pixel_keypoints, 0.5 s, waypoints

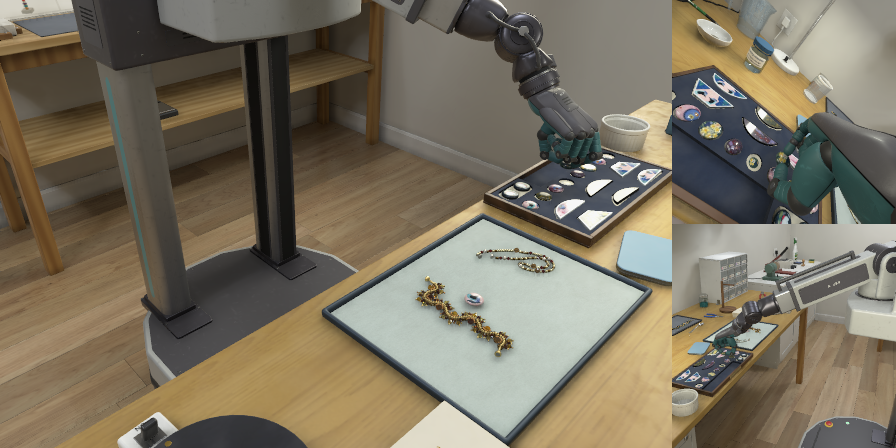R 386 -94 965, 2 86 50, 68 35 -64, 0, tips 18 33 104, 18 62 105, 7 33 70, -8 29 64, -18 31 57. Base. Camera 1234, 0 -85 -53

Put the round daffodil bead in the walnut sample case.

R741333536722428534733434535t500505497i501493496m500500501r500500499l501500501 B500500500
